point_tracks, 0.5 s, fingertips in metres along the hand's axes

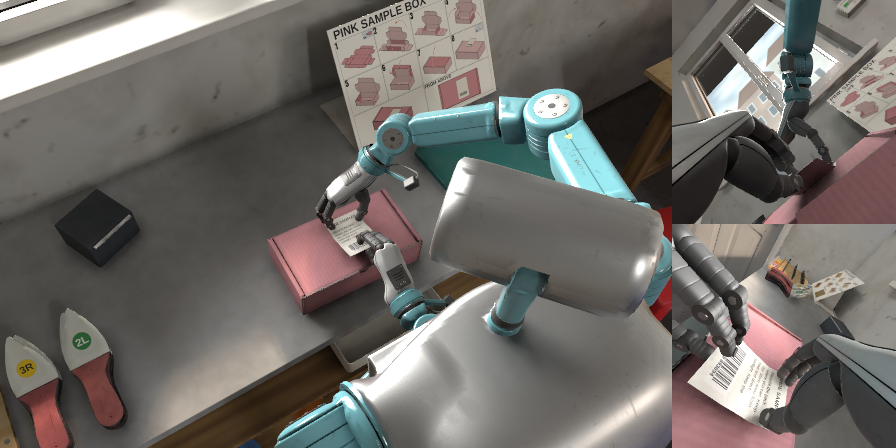R 19 -10 1293, -1 63 78, -95 24 -20, 44, tips 16 17 124, 21 76 125, 4 76 125. L 64 42 1230, -45 -33 83, 26 84 47, 16, tips 15 -30 124, 21 -61 126, 4 -61 125. Base. Camera 1931, 0 -57 -82
0: (345.0, 178.3, 1.200)
1: (358.5, 214.6, 1.299)
2: (329.2, 221.8, 1.287)
3 thumb: (0.016, 0.017, 0.124)
4 index: (0.021, 0.076, 0.125)
5 middle: (0.004, 0.076, 0.125)
10: (400.5, 268.2, 1.130)
11: (369.8, 252.2, 1.238)
12: (365.4, 236.9, 1.221)
13 thumb: (0.015, -0.030, 0.124)
14 index: (0.021, -0.061, 0.126)
15 middle: (0.004, -0.061, 0.125)
base: (0.000, 0.000, 0.000)

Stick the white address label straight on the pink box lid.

0: (345.4, 181.2, 1.208)
1: (359.4, 217.1, 1.307)
2: (330.0, 224.7, 1.294)
3 thumb: (0.013, 0.019, 0.124)
5 middle: (0.004, 0.080, 0.127)
10: (398.6, 263.3, 1.112)
11: (371.7, 253.9, 1.225)
12: (366.8, 238.6, 1.213)
13 thumb: (0.015, -0.032, 0.124)
14 index: (0.021, -0.062, 0.126)
15 middle: (0.004, -0.060, 0.125)
